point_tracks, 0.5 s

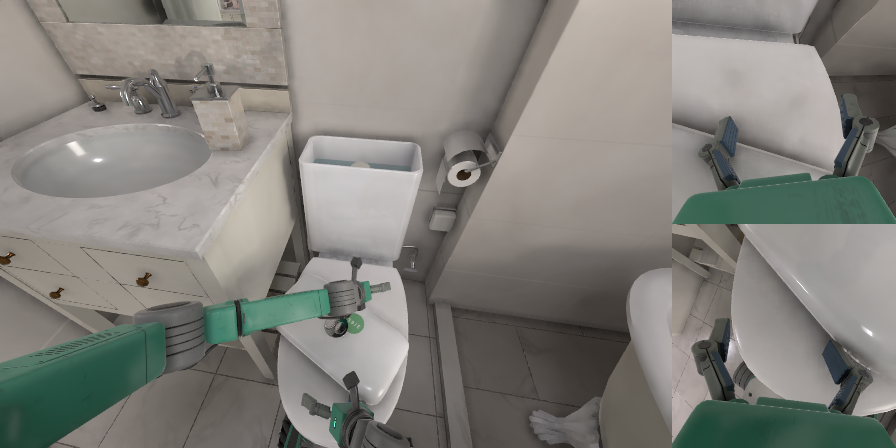R -14 412 616, -41 16 90, 90 24 37, 109. L 98 200 811, 41 12 91, 90 -20 -38, 112. Base. Camera 1220, 0 -71 -71
0: (353.2, 424.2, 0.509)
1: (303.2, 397.6, 0.593)
2: (352.7, 397.2, 0.640)
10: (353.4, 291.9, 0.702)
11: (387.5, 285.0, 0.786)
12: (347.0, 289.7, 0.836)
base: (0.000, 0.000, 0.000)

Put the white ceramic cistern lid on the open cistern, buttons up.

0: (379.1, 422.2, 0.508)
1: (328.7, 389.4, 0.601)
2: (377.9, 395.0, 0.639)
10: (340.7, 307.9, 0.675)
11: (376.0, 297.6, 0.764)
12: (334.6, 304.6, 0.808)
